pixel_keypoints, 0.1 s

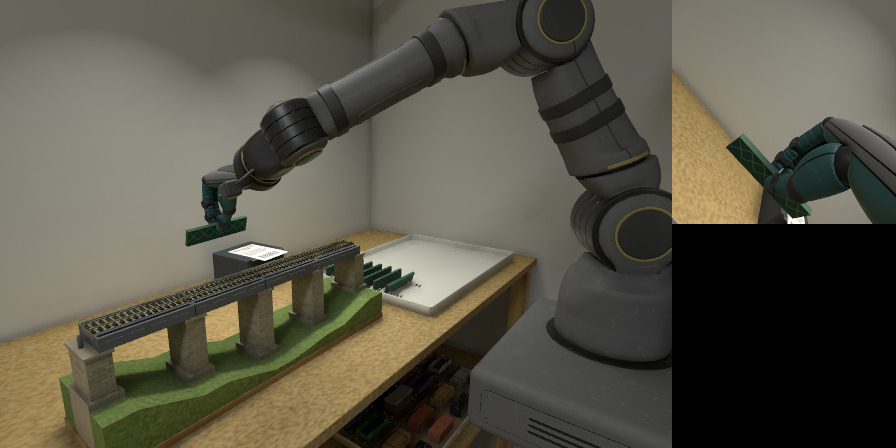R -176 -1 615, -23 83 52, -73 -49 47, 0, tips 13 33 105, 18 46 106, 4 47 105. Base. Camera 1181, -1 -97 -23

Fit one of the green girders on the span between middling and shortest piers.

R361404392358525407352516405t501512496i499491496m499496499 B500500500
